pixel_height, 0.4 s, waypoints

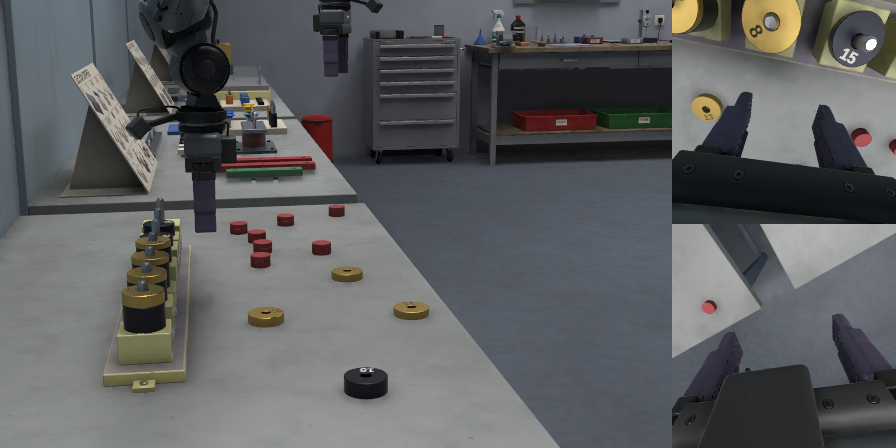R -1 143 2086, 0 100 0, 20 0 98, 94. L -186 296 1337, 0 100 0, -14 0 99, 62. Base. Camera 415, 0 22 97, 100 1 0

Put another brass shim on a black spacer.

R335068272500500500500 L297238071500500500500 B500500500
